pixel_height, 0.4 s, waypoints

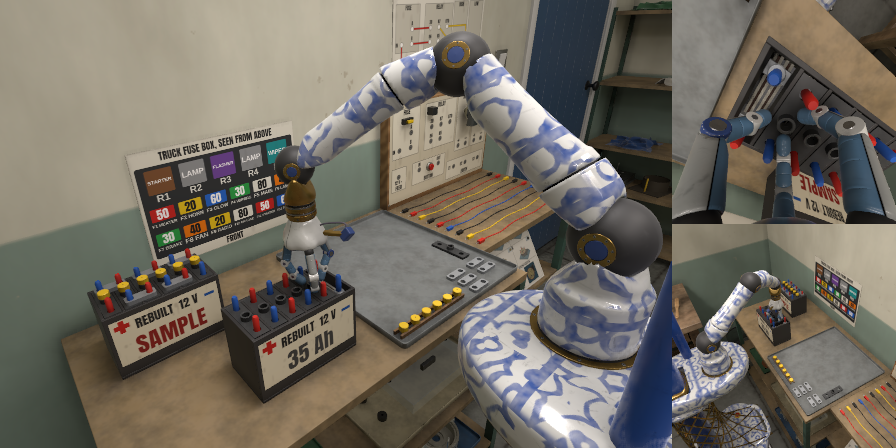R -73 496 736, 5 100 -1, -73 3 -68, 32, tips 0 -25 146, 24 12 146, -17 9 144. Base. Camera 666, -2 45 90, 100 4 0

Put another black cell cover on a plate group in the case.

R310272186500500501512t500499500i502503502m489507503 B500500500
